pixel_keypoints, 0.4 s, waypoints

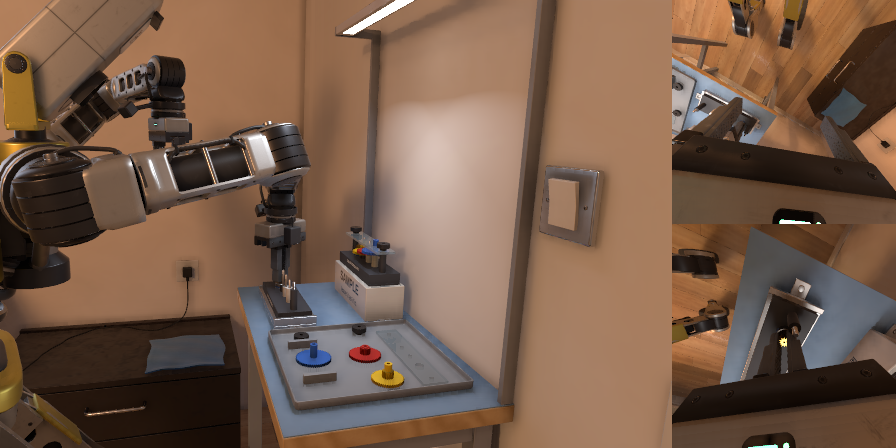R -122 112 1083, -3 98 18, 62 -12 77, 10. L -343 -96 1020, -3 98 18, -59 -17 79, 110. Base. Camera 1168, 3 -98 -18

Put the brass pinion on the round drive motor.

R444495500437578495450572505 B500500500
